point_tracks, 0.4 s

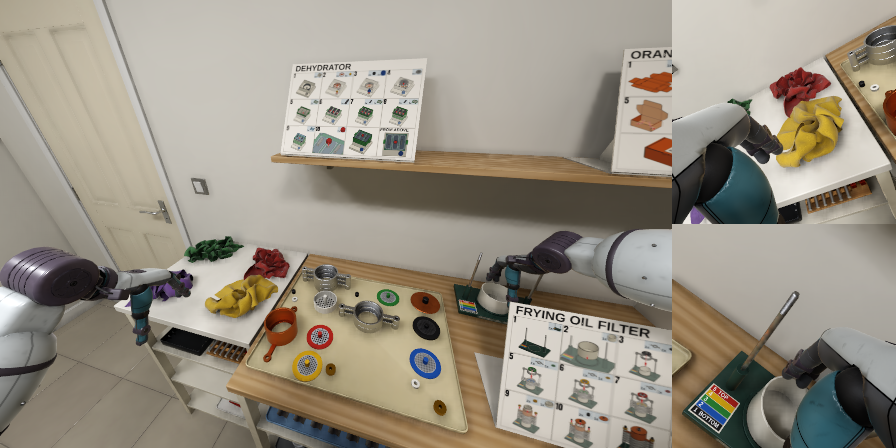R 558 221 755, 0 91 42, 20 -41 89, 116, tips 21 -10 153, 33 127 155, 9 126 154. L -443 228 579, 0 88 47, -7 47 -88, 119, tips 21 14 152, 30 -130 154, 6 -130 154. Base. Camera 684, 0 -88 -47
0: (512.5, 258.7, 0.705)
1: (510.7, 303.4, 0.694)
2: (492.1, 276.1, 0.816)
3: (0.021, -0.010, 0.153)
4: (0.033, 0.127, 0.155)
5: (0.009, 0.126, 0.154)
10: (145.3, 275.3, 0.523)
11: (141.3, 335.7, 0.518)
12: (181.8, 291.3, 0.640)
13: (0.021, 0.014, 0.152)
14: (0.030, -0.130, 0.154)
15: (0.006, -0.130, 0.154)
base: (0.000, 0.000, 0.000)

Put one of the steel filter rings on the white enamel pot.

0: (493.4, 264.8, 0.659)
1: (491.5, 312.6, 0.651)
2: (472.9, 281.5, 0.772)
3: (0.021, -0.011, 0.153)
5: (0.009, 0.127, 0.154)
10: (145.7, 275.5, 0.523)
11: (141.6, 335.8, 0.518)
12: (182.0, 291.5, 0.641)
